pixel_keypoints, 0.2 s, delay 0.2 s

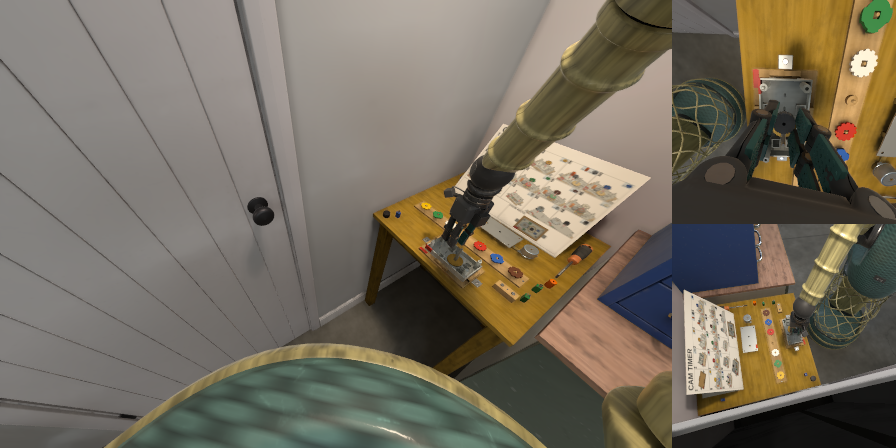R 363 40 686, 0 70 71, 96 -20 20, 24. Camera 1413, 0 -70 -72

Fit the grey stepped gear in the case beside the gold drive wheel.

R629485530608528529618525526
